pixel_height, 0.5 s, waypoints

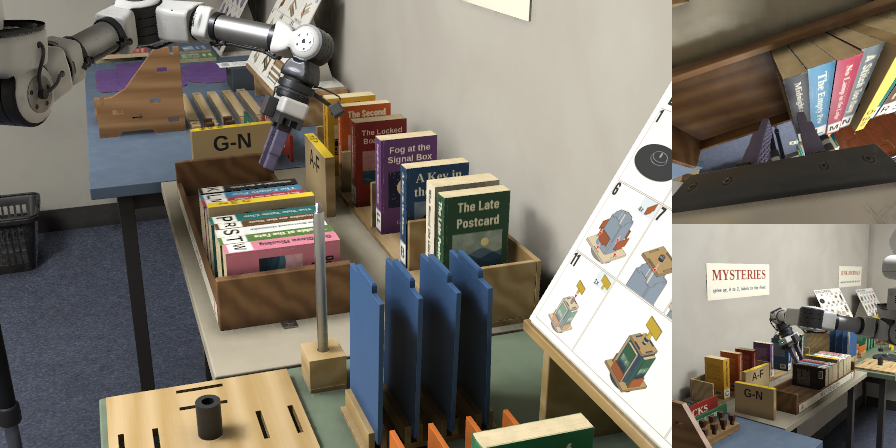R -136 489 1552, -38 89 -24, 25 -15 -96, 36. Base. Camera 630, -1 37 93, 100 2 0

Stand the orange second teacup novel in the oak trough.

R287143146524492437500 B500500500
